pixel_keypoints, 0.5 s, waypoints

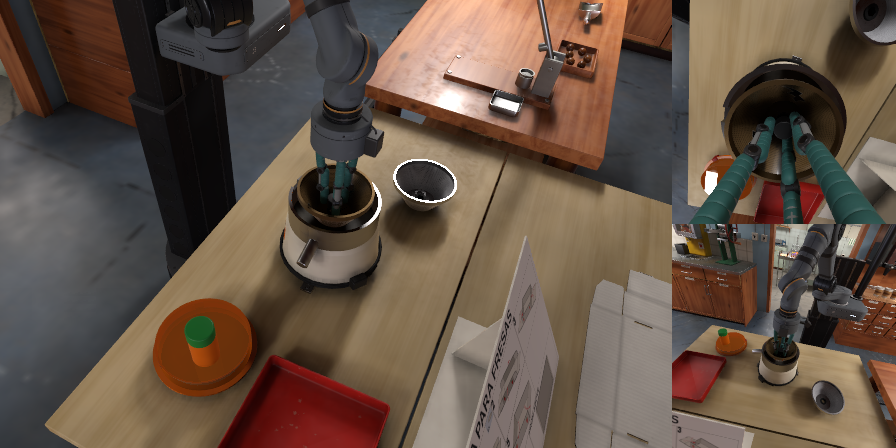R -2 -44 962, -6 68 73, 82 -38 42, 28. Camera 835, 7 -67 -74

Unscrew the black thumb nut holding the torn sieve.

R503388498500468502497456495
